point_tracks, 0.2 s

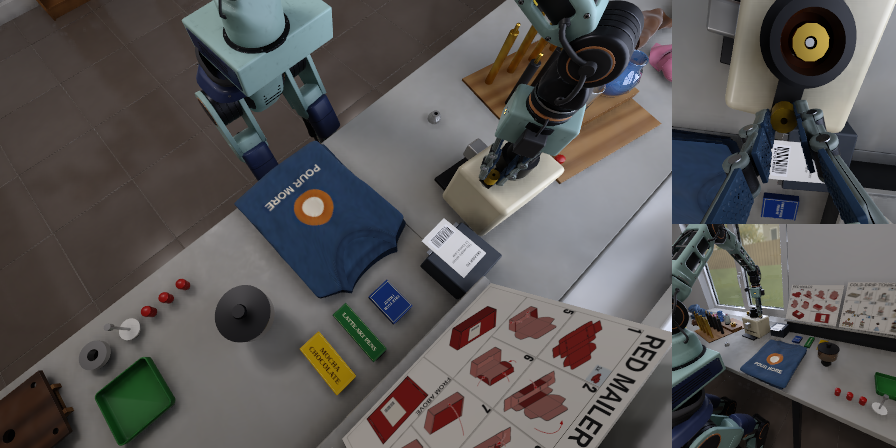R 308 -100 630, 4 36 93, 91 38 -18, 22. Base. Camera 759, -4 -36 -93
0: (526.2, 132.8, 0.519)
1: (483.9, 167.5, 0.634)
2: (505.7, 175.2, 0.626)
base: (0.000, 0.000, 0.000)

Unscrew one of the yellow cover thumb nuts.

0: (526.0, 133.4, 0.518)
1: (486.8, 172.6, 0.630)
2: (502.6, 171.0, 0.630)
